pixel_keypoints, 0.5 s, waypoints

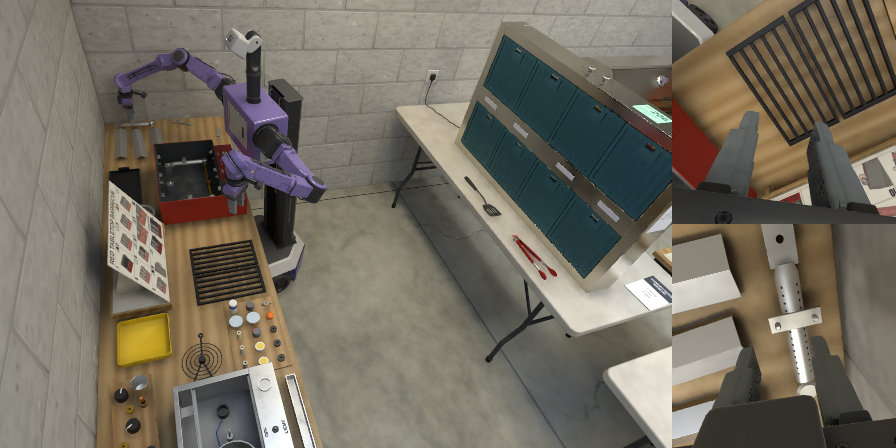R -1117 -597 2312, -17 63 76, -28 -77 57, 42. L -376 -66 1603, -14 70 70, -37 62 -69, 40. Base. Camera 1444, 14 -70 -70

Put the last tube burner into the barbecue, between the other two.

R298318531302352527302342528 L399436500 B500500500
